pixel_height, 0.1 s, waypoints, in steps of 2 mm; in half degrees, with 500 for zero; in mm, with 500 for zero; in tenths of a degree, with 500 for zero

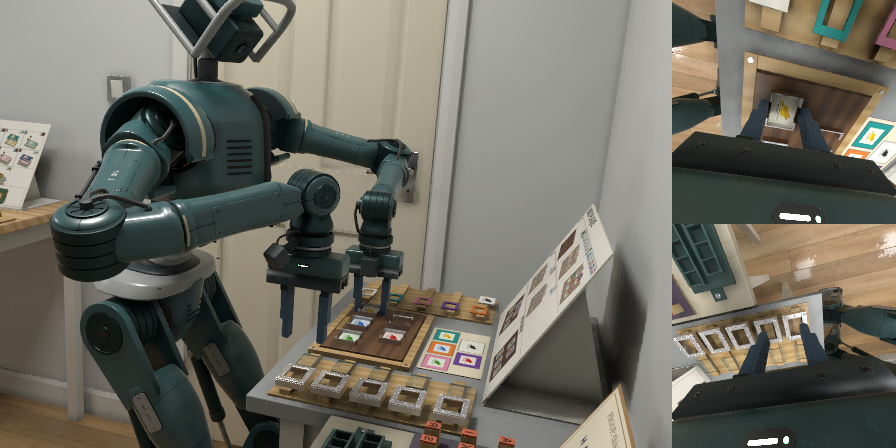R -24 372 910, -1 100 -1, -96 0 29, 43. L 99 456 1263, 1 100 0, 95 -1 -30, 43. Base. Camera 1282, 1 22 98, 100 -6 0

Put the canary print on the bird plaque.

R303330455501501500500 L375297423502500501501 B501500500
